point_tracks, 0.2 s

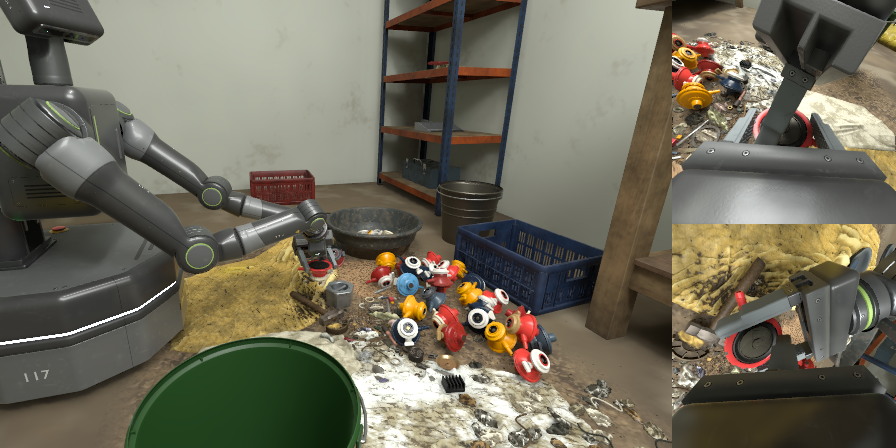R -44 98 1130, 10 58 81, -7 -81 59, 0. L -46 125 1097, 33 65 -69, -92 6 -38, 76. Camera 625, 1 -95 -31
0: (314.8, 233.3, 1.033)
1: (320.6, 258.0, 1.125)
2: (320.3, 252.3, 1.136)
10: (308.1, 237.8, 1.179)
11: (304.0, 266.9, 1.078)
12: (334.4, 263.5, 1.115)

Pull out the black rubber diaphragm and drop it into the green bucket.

0: (315.2, 232.7, 1.025)
1: (321.6, 260.0, 1.110)
2: (321.2, 254.6, 1.123)
10: (308.3, 236.4, 1.187)
11: (306.2, 265.4, 1.089)
12: (333.2, 262.2, 1.123)
